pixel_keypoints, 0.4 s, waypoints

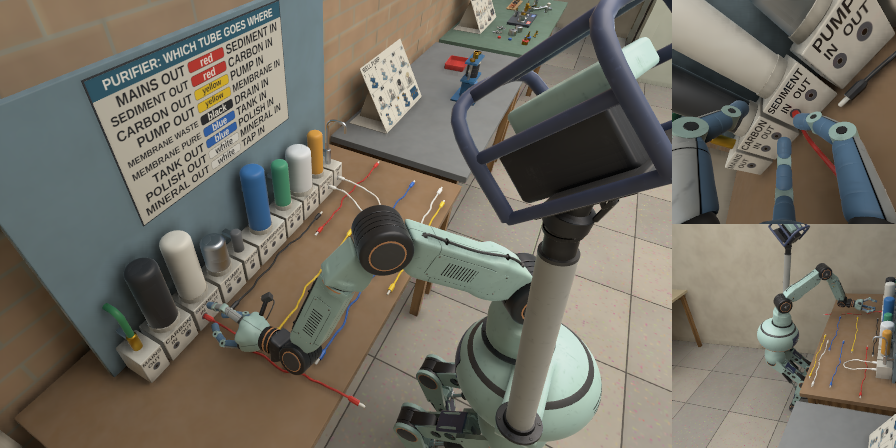R -294 240 1051, -86 -20 47, 19 73 65, 47, tips 0 -52 147, 18 11 147, -18 11 147. Base. Camera 1766, 0 -73 -68

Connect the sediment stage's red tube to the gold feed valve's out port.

R425636484380633485397641488t500501500i500500500m500500500 B500500500
